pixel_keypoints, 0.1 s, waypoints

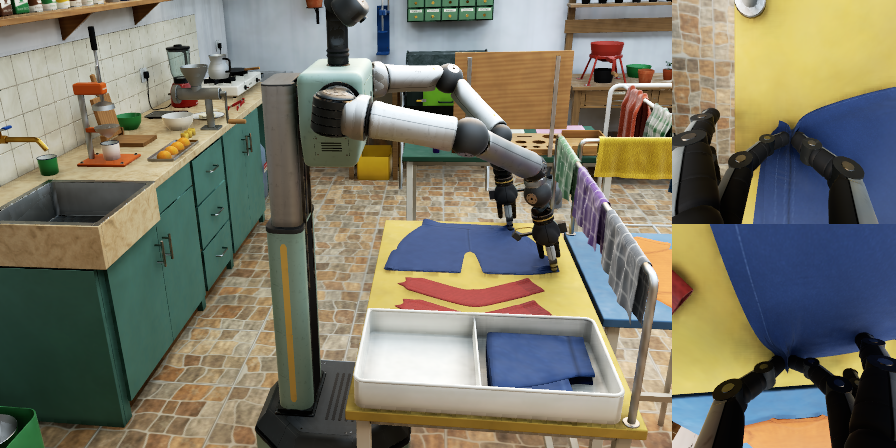R 641 123 1902, 30 90 32, 16 -38 91, 0, tips 0 -7 143, 23 84 142, 0 11 145, -23 77 145. L 594 0 2209, 21 92 34, -15 38 -91, 0, tips 0 17 144, 23 -79 145, 0 0 145, -23 -87 141. Base. Camera 869, -4 -93 -37

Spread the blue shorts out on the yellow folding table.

R706484492714541494713538490t500526482i500495503m500457467r500501500 L666438497670490494670485499t500468482i500501500m500541463r500498499 B499500500
